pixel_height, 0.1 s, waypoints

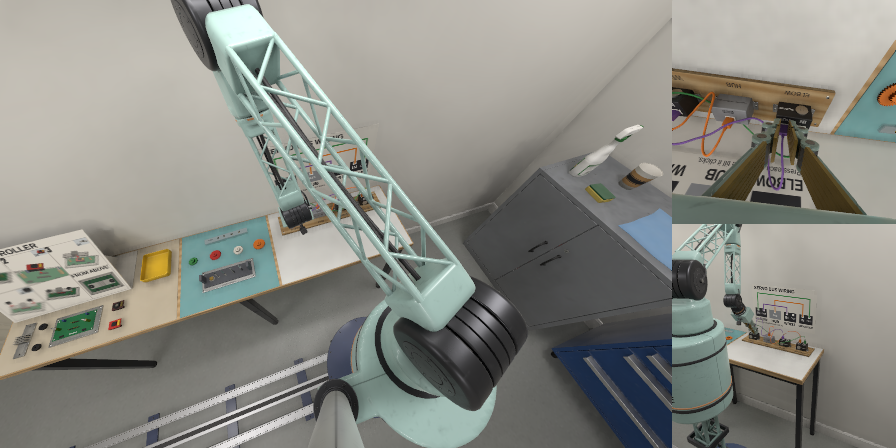R -191 881 609, -18 82 55, -95 1 -31, 15. Base. Head -17 58. Camera 968, 0 85 53, 100 0 0

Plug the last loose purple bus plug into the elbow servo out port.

R295213087500500500512 B500499500 E497502
